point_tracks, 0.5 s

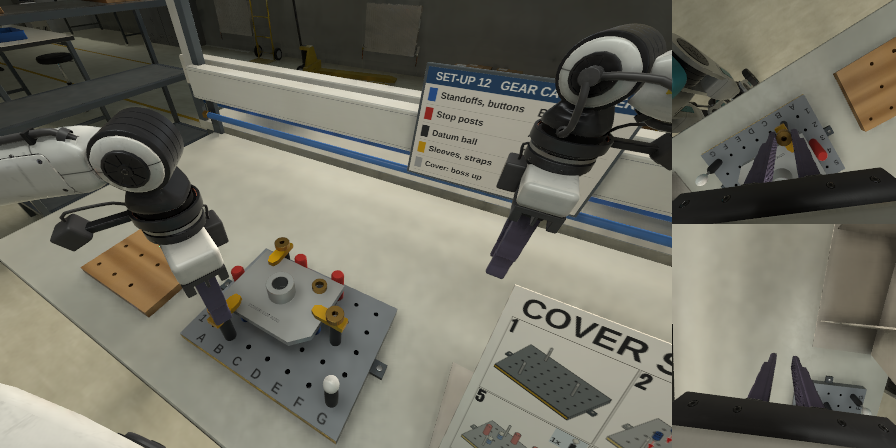R 242 53 433, 0 74 67, -51 58 -64, 27. L -180 124 442, 0 74 67, -62 -53 58, 27. Base. Camera 499, 0 -74 -67
0: (535.6, 193.4, 0.352)
1: (501.0, 249.0, 0.448)
2: (495.9, 270.0, 0.418)
10: (189.4, 251.6, 0.361)
11: (210.2, 294.7, 0.455)
12: (222.0, 316.3, 0.428)
base: (0.000, 0.000, 0.000)

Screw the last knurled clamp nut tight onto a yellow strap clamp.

0: (535.8, 193.7, 0.352)
1: (501.1, 249.1, 0.448)
2: (496.0, 270.2, 0.418)
10: (189.2, 251.1, 0.360)
11: (213.4, 289.7, 0.461)
12: (218.2, 322.8, 0.419)
